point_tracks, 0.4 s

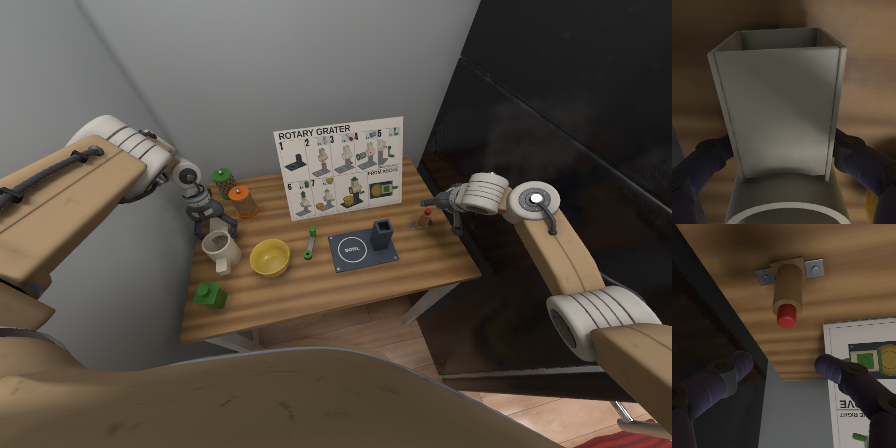R 305 -59 676, 6 0 100, -100 -3 6, 44, tips 0 -31 146, 0 30 147. L -362 44 711, 7 73 69, 96 -24 16, 50, tips 0 34 146, 0 -33 147. Base. Camera 660, 0 -58 -82
0: (455.0, 199.4, 0.556)
1: (447.2, 203.8, 0.674)
2: (425.3, 203.2, 0.678)
3: (0.000, -0.031, 0.146)
4: (0.000, 0.030, 0.147)
10: (203.2, 207.7, 0.629)
11: (232.4, 234.1, 0.717)
12: (209.3, 239.7, 0.706)
13: (0.000, 0.034, 0.146)
14: (0.000, -0.033, 0.147)
base: (0.000, 0.000, 0.000)

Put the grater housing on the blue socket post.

0: (454.8, 205.5, 0.570)
1: (445.3, 209.1, 0.689)
2: (424.2, 208.5, 0.690)
4: (0.000, 0.031, 0.147)
10: (203.1, 207.7, 0.629)
11: (229.5, 234.9, 0.715)
12: (212.1, 239.0, 0.707)
13: (0.000, 0.010, 0.138)
14: (0.000, 0.004, 0.132)
